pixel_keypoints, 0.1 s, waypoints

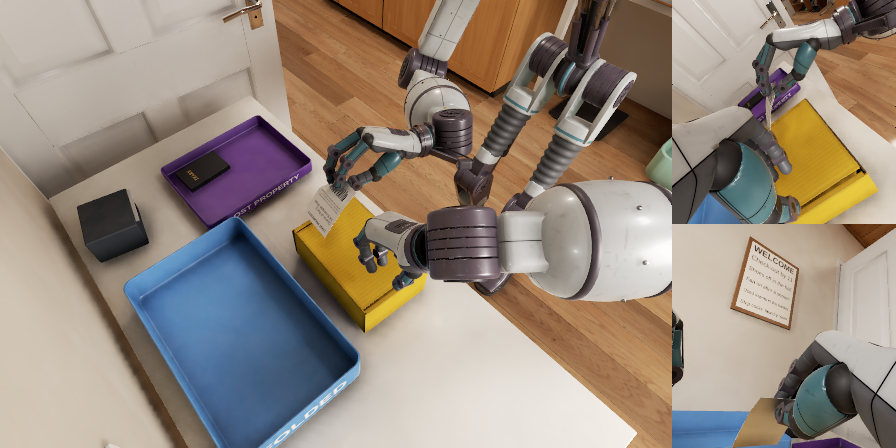R 14 -76 862, -68 71 16, -66 -51 -55, 0, tips 22 55 151, 30 70 153, 6 78 153. L 90 79 765, -3 63 78, 60 64 -49, 30, tips 22 -32 154, 30 -83 155, 6 -83 155. Base. Camera 834, -4 -59 -81

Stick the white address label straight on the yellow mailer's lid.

R573412483530486470524476470t500503499i500495498m500501500 L562503500562585498541551502t500500500i500499499m500500500 B500500500
